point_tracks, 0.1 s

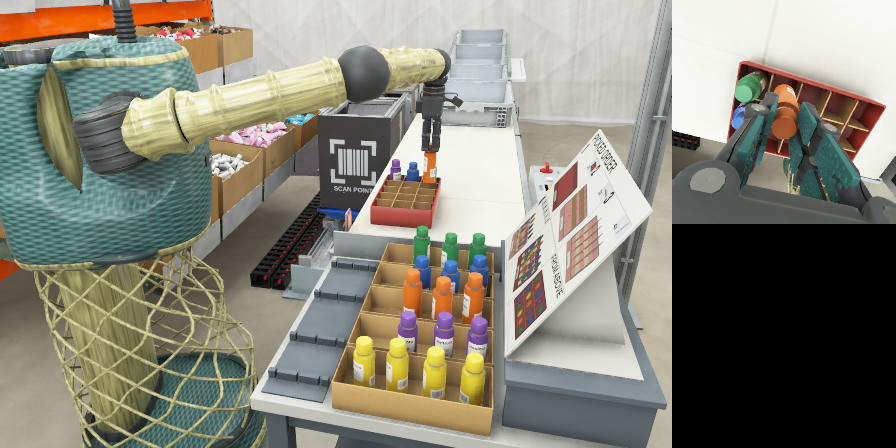R 285 -241 1587, 2 91 41, -26 40 -88, 23. Base. Camera 631, -2 -91 -41
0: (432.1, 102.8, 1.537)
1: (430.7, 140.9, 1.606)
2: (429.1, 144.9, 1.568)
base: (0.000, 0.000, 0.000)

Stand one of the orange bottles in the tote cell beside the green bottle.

0: (431.6, 105.0, 1.540)
1: (429.8, 144.0, 1.598)
2: (429.0, 145.9, 1.581)
